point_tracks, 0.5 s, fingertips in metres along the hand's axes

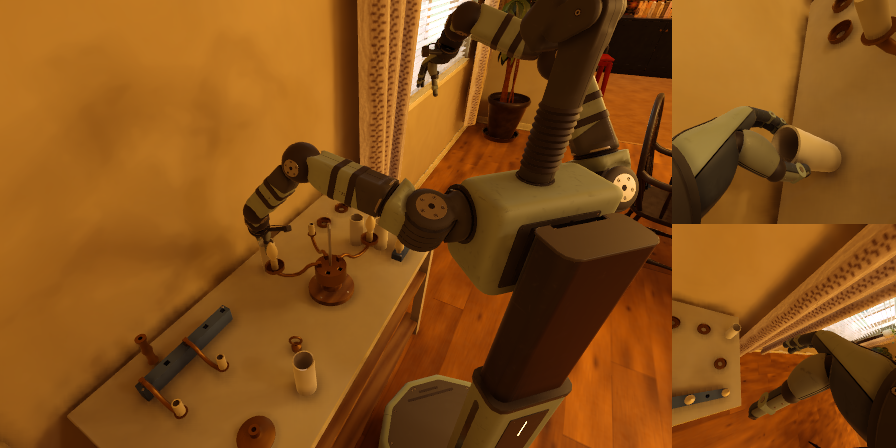R 275 -406 1052, 2 80 60, -25 -57 78, 81, tips 13 -11 103, 20 89 104, 5 90 105, -9 34 55. L -234 70 1183, 1 81 59, 25 57 -78, 49, tips 12 -7 105, 20 -69 106, 5 -68 105, -8 -34 55. Base. Camera 1642, -2 -80 -60
0: (432.3, 43.1, 0.981)
1: (434.5, 92.2, 1.013)
2: (419.4, 83.0, 1.092)
3 thumb: (0.013, -0.011, 0.103)
4 index: (0.020, 0.089, 0.104)
5 middle: (0.005, 0.090, 0.105)
6 ring: (-0.009, 0.034, 0.055)
10: (260.5, 214.7, 1.112)
11: (266.5, 250.4, 1.156)
12: (264.6, 237.8, 1.210)
13 thumb: (0.012, -0.007, 0.105)
14 index: (0.020, -0.069, 0.106)
15 middle: (0.005, -0.068, 0.105)
16 ring: (-0.008, -0.034, 0.055)
base: (0.000, 0.000, 0.000)

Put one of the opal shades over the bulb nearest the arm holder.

3 thumb: (0.013, -0.010, 0.103)
5 middle: (0.006, 0.090, 0.105)
6 ring: (-0.009, 0.034, 0.056)
10: (260.2, 212.4, 1.108)
11: (265.9, 246.6, 1.159)
12: (264.5, 237.4, 1.199)
13 thumb: (0.013, -0.023, 0.103)
14 index: (0.019, -0.061, 0.104)
15 middle: (0.005, -0.060, 0.103)
16 ring: (-0.008, -0.034, 0.052)
